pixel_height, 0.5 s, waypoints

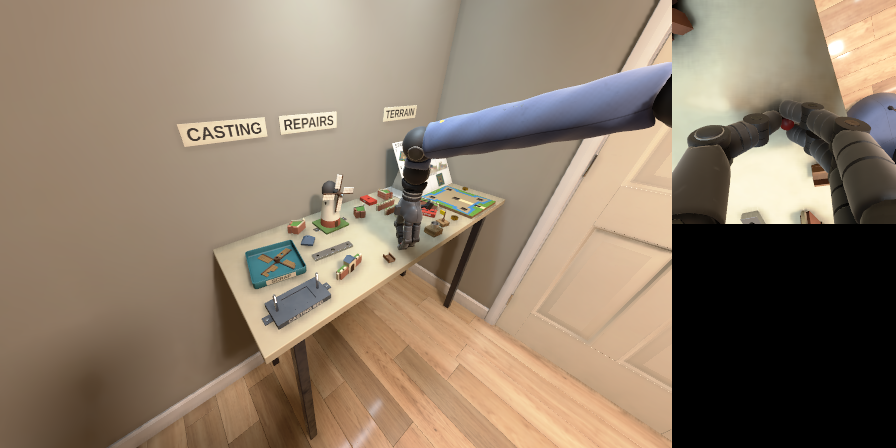R 242 486 659, 0 100 1, 18 1 -98, 0, tips 0 -14 176, 15 4 175, -15 14 178. Base. Head -1 31. Camera 509, 0 53 85, 100 0 0

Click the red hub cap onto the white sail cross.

R403237042500500499499t500507497i500499500m500490496 B500500500
